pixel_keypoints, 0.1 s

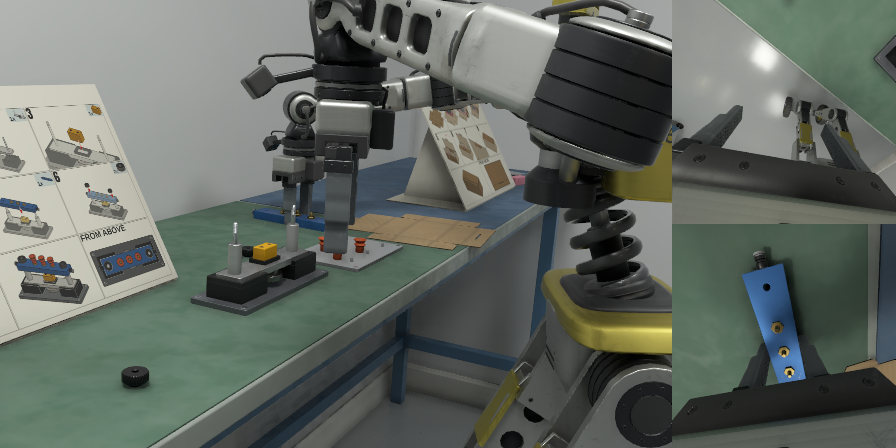R -74 -14 1490, -5 97 22, 52 -17 84, 40. L 5 1 748, -5 97 22, 8 -21 97, 110. Base. Camera 331, 5 -97 -22

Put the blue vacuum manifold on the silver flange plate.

R463383491454479494467473489 B500500500
